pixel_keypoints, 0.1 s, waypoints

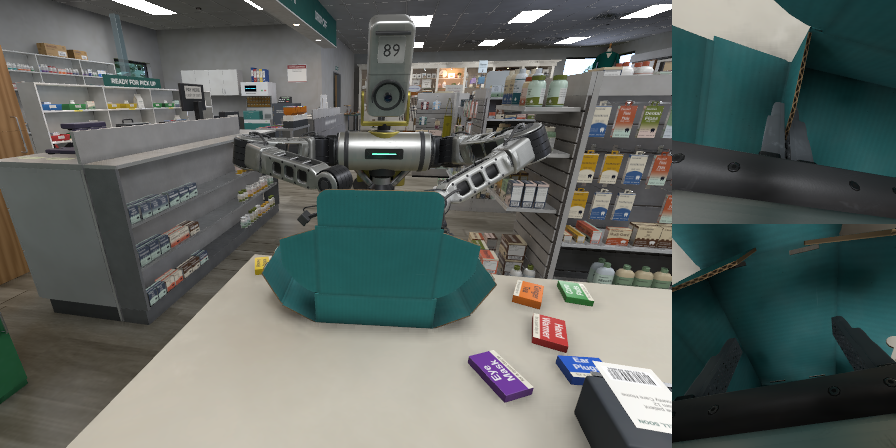R 30 106 763, 16 94 31, 7 -32 94, 97. L 204 163 735, -3 100 3, -100 -3 9, 2. Base. Camera 446, 0 -94 -35

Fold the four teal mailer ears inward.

R496463500504553509507523498 L592531503587611504593612505 B500500500
